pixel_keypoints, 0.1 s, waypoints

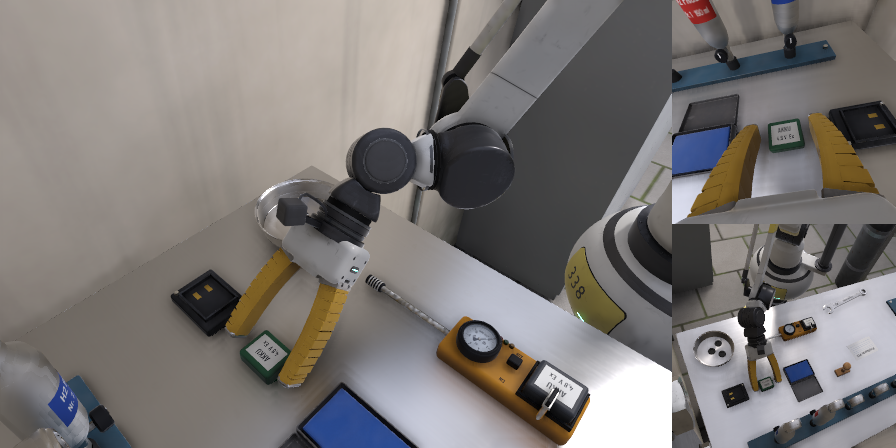R -86 152 527, -52 85 5, -73 -47 49, 73. Camera 492, 2 -74 -68

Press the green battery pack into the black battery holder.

R479561502442714519412672483
